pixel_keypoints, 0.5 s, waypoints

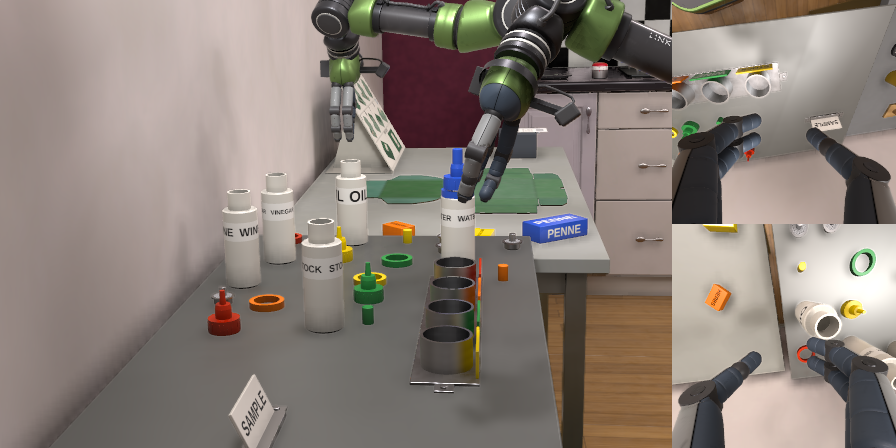R 20 -178 1919, 3 98 21, -18 21 -96, 50, tips 0 -34 146, 12 33 147, -12 33 147. L 159 -43 1173, -31 93 20, -33 9 -94, 49, tips 0 33 145, 12 -33 146, -12 -33 146. Base. Camera 483, -3 -97 -23

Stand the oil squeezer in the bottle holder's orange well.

R508263499513356498506362500t500500500i500500500m500500500 L670297499629447497641442501t500500500i500501500m500501500 B567619435
